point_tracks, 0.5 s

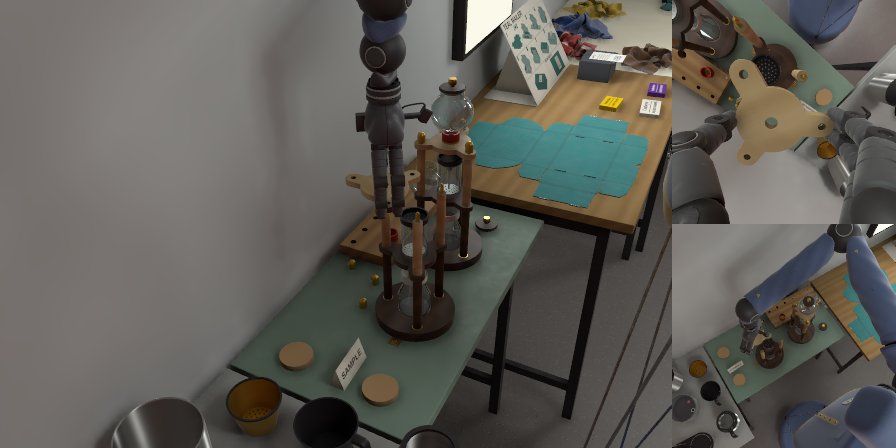R 92 -69 1203, 6 83 56, 4 56 -83, 116, tips 0 -71 177, 15 66 178, -15 68 178. Base. Camera 946, -7 -82 -56
0: (383.1, 128.3, 1.136)
1: (380.5, 168.8, 1.260)
2: (388.2, 205.8, 1.147)
3: (0.000, -0.071, 0.177)
4: (0.015, 0.066, 0.178)
5: (-0.015, 0.068, 0.178)
base: (0.000, 0.000, 0.000)

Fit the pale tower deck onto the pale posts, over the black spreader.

0: (414.2, 123.6, 1.162)
1: (411.2, 165.4, 1.279)
2: (416.8, 197.4, 1.179)
3: (0.000, -0.048, 0.178)
4: (0.015, 0.048, 0.179)
5: (-0.015, 0.051, 0.179)
